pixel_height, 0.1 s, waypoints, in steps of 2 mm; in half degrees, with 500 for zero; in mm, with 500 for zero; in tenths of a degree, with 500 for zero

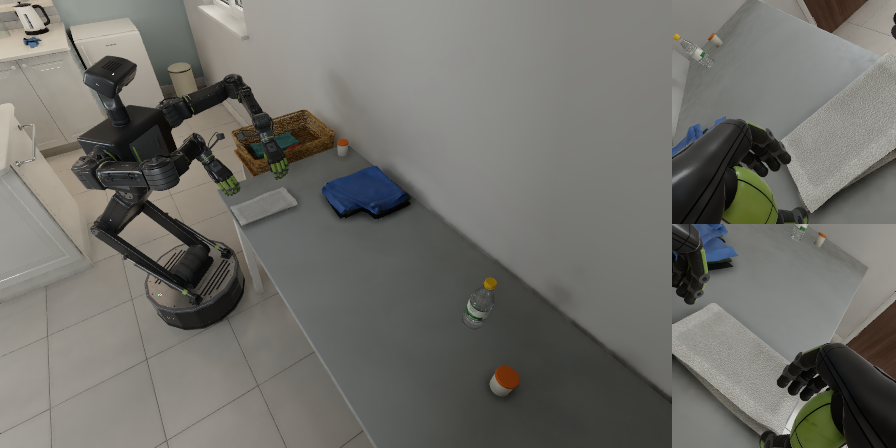R -452 901 1149, 16 98 11, 71 -3 -70, 48, tips 15 15 124, 21 78 125, 4 78 125, -12 78 122, -28 80 109. L -285 902 1243, 2 100 1, -49 0 87, 47, tips 15 -15 125, 21 -78 125, 4 -78 125, -12 -78 121, -28 -80 109. Base. Camera 1811, -1 70 71, 100 2 0

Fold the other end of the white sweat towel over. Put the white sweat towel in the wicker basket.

R231188455497479501501t499499500i500499500m500500500r500500500l500500500 L278172455500484501501t500500500i500500500m500499500r500501500l500500500 B500500500
